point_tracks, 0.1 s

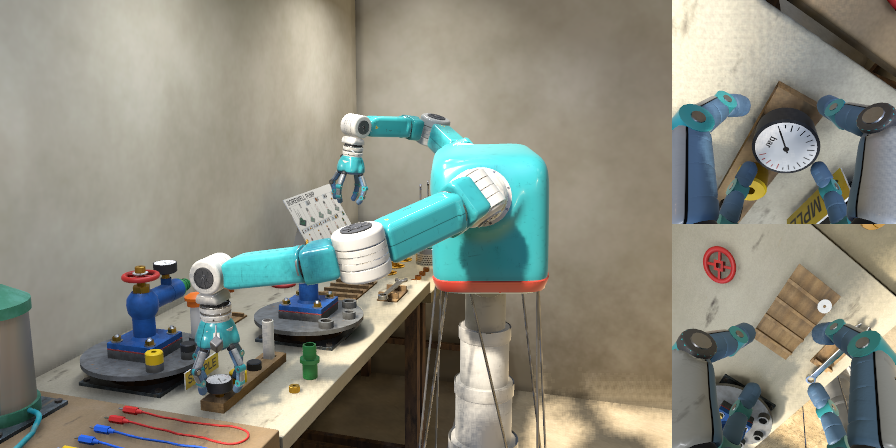R 33 -77 2170, -12 97 20, 85 20 -48, 65, tips 0 -39 123, 38 0 123, 0 40 124, -39 0 123. L -223 302 1405, 2 98 20, -59 17 -79, 74, tips 0 43 123, 43 0 123, 0 -44 123, -43 0 123. Base. Camera 605, -2 -98 -19
0: (351.0, 156.8, 2.146)
1: (333.9, 194.3, 2.191)
2: (358.5, 199.6, 2.150)
3: (0.000, -0.039, 0.123)
4: (0.038, 0.000, 0.123)
5: (0.000, 0.040, 0.124)
6: (-0.039, 0.000, 0.123)
10: (215.3, 320.5, 1.381)
11: (200.9, 388.7, 1.368)
12: (235.7, 372.0, 1.442)
13: (0.000, 0.043, 0.123)
14: (0.043, 0.000, 0.123)
15: (0.000, -0.044, 0.123)
16: (-0.043, 0.000, 0.123)
base: (0.000, 0.000, 0.000)

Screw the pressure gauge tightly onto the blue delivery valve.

0: (351.1, 156.8, 2.146)
1: (334.0, 194.2, 2.191)
2: (358.6, 199.5, 2.150)
5: (0.000, 0.040, 0.123)
10: (215.4, 321.9, 1.382)
11: (200.8, 390.1, 1.368)
12: (235.8, 373.4, 1.442)
13: (0.000, 0.044, 0.123)
14: (0.044, 0.000, 0.123)
16: (-0.044, 0.000, 0.123)
